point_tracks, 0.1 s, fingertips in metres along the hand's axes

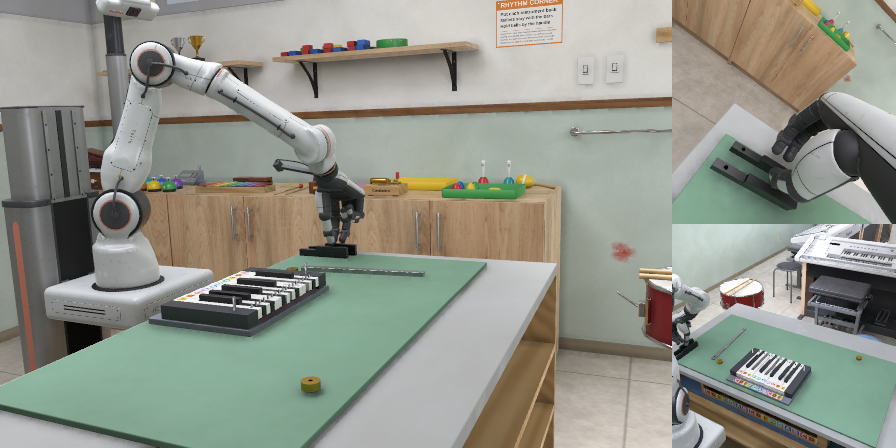R -3 36 1742, 4 98 18, 43 -18 89, 19, tips 21 47 176, 33 88 178, 9 88 178, -14 57 93, -31 56 84. Base. Camera 387, -4 -98 -17
0: (332.0, 191.9, 1.721)
1: (330.6, 237.9, 1.725)
2: (336.9, 235.0, 1.760)
3 thumb: (0.021, 0.047, 0.176)
4 index: (0.033, 0.088, 0.178)
5 middle: (0.009, 0.088, 0.178)
6 ring: (-0.014, 0.057, 0.093)
7 little: (-0.031, 0.056, 0.084)
base: (0.000, 0.000, 0.000)

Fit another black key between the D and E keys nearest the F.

0: (332.2, 195.7, 1.722)
1: (331.6, 241.3, 1.729)
2: (336.7, 238.9, 1.758)
3 thumb: (0.022, 0.055, 0.174)
4 index: (0.032, 0.084, 0.177)
5 middle: (0.009, 0.084, 0.177)
6 ring: (-0.014, 0.057, 0.091)
7 little: (-0.030, 0.056, 0.082)
